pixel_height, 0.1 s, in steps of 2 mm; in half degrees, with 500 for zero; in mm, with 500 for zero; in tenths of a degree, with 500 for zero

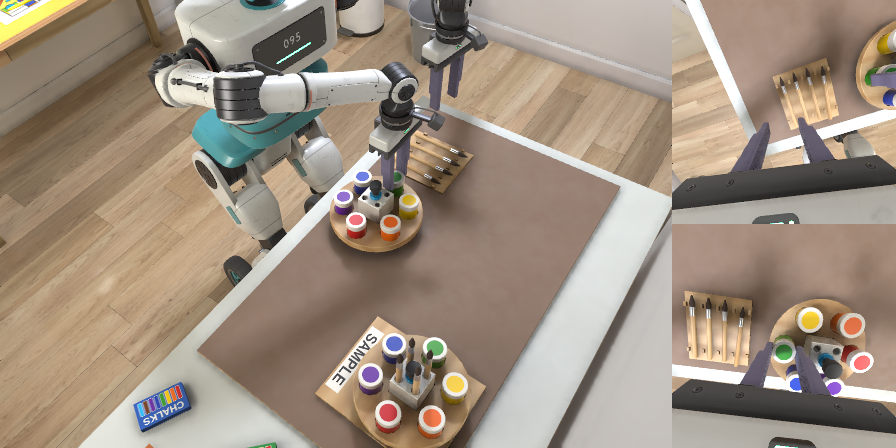R 74 931 853, 0 100 0, -61 0 -79, 42. L 200 877 1049, 0 100 0, -74 0 -68, 53. Base. Camera 1790, -5 79 61, 100 6 0

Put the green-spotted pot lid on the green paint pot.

R394177427500500500511 L443097456 B500500500
